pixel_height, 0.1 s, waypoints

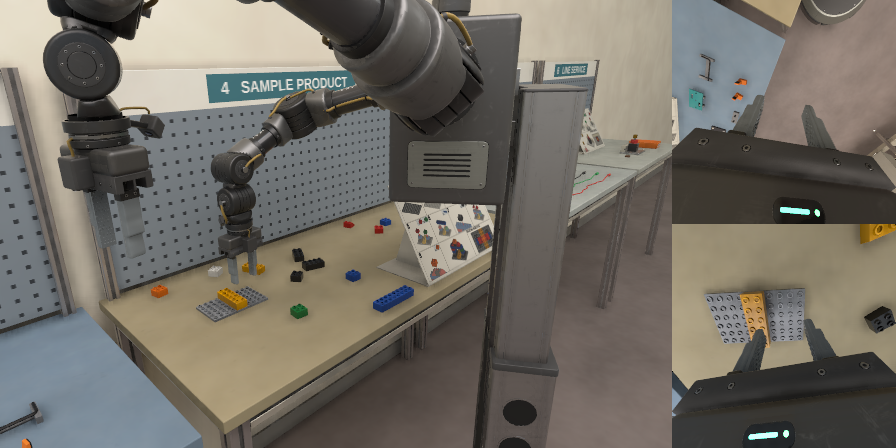R -258 506 1085, 0 100 0, 59 0 81, 54. L -276 196 525, 0 100 0, 83 0 -56, 54. Base. Camera 575, -1 32 95, 100 3 0

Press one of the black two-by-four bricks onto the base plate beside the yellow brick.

R262265072499469499500 L120239381500500500500 B500500500
